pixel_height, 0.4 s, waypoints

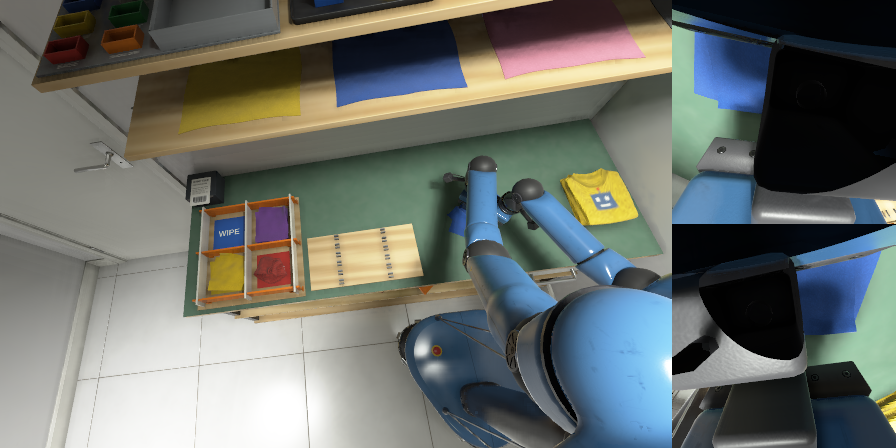R 422 1025 421, -8 99 7, 63 -1 78, 8. L 354 1028 474, 8 99 -6, -63 0 -78, 4. Base. Camera 1044, -10 92 38, 99 11 0

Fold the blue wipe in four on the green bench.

R490218016499500500515 L466205013500500500515 B500500500
